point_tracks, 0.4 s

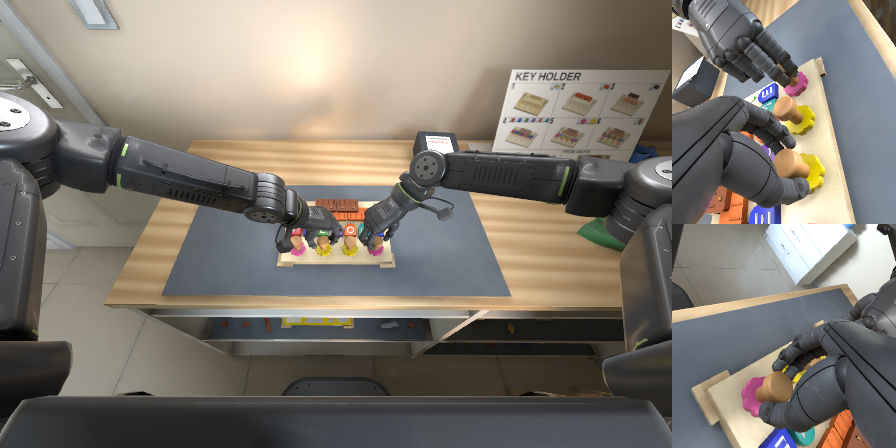R 99 40 595, 0 59 81, -92 32 -23, 29, tips 13 18 105, 20 60 105, 5 60 105, -8 34 55, -18 33 49. L -30 43 594, -2 60 80, -93 29 -24, 29, tips 13 -18 105, 20 -60 105, 6 -60 105, -9 -33 55, -18 -33 48. Base. Head 0 54. Camera 571, 0 -59 -81
0: (385.5, 207.5, 0.497)
1: (386.4, 236.3, 0.601)
2: (367.9, 243.5, 0.589)
3: (0.013, 0.018, 0.105)
4: (0.020, 0.060, 0.105)
5: (0.005, 0.060, 0.105)
6: (-0.008, 0.034, 0.055)
7: (-0.018, 0.033, 0.049)
10: (320.5, 208.2, 0.498)
11: (312.1, 244.4, 0.588)
12: (331.8, 237.9, 0.600)
13: (0.013, -0.018, 0.105)
14: (0.020, -0.060, 0.105)
15: (0.006, -0.060, 0.105)
16: (-0.009, -0.033, 0.055)
17: (-0.018, -0.033, 0.048)
base: (0.000, 0.000, 0.000)
head: (0.001, 0.941)

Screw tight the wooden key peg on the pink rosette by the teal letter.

0: (384.4, 207.3, 0.497)
1: (380.8, 232.3, 0.607)
2: (371.9, 247.6, 0.582)
7: (-0.017, 0.033, 0.050)
10: (319.3, 206.8, 0.497)
11: (315.6, 246.8, 0.583)
12: (328.0, 232.1, 0.607)
14: (0.020, -0.059, 0.105)
15: (0.005, -0.060, 0.105)
16: (-0.009, -0.033, 0.054)
17: (-0.018, -0.033, 0.049)
